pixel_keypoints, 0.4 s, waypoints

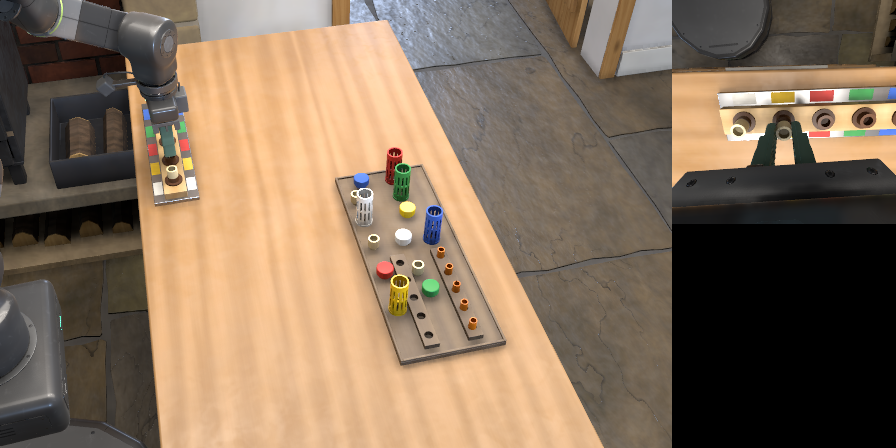R -305 -143 1527, -1 71 71, -28 -68 68, 18. Base. Camera 1040, 0 -71 -71

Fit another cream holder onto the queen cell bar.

R323312507334397510332387502 B500500500
